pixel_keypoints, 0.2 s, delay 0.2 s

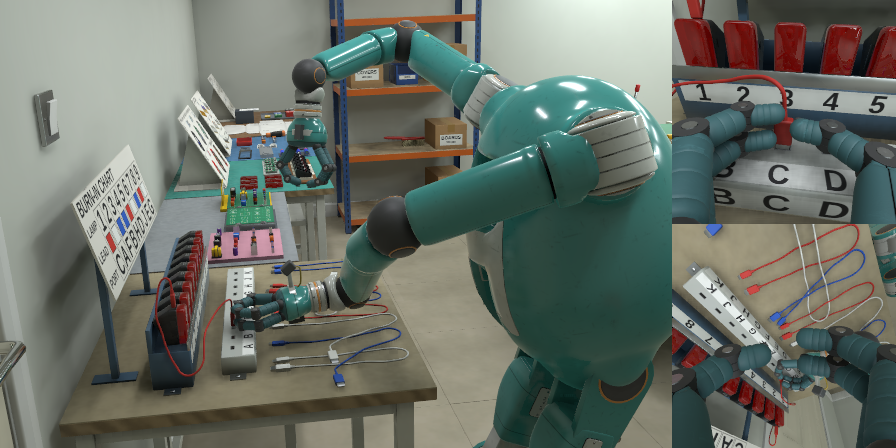R -67 -79 1486, -4 99 12, 92 9 -38, 19, tips 0 -18 129, 12 17 131, -12 18 131. L -194 169 1297, -97 18 -18, -22 -25 94, 7, tips 0 13 130, 12 -8 133, -12 -13 132. Base. Camera 587, -4 -96 -29

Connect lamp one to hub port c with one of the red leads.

R470360500458443501477445499t500500500i500500500m500501500 L459618502396637499397643504t500485490i500514490m500513492 B500500500
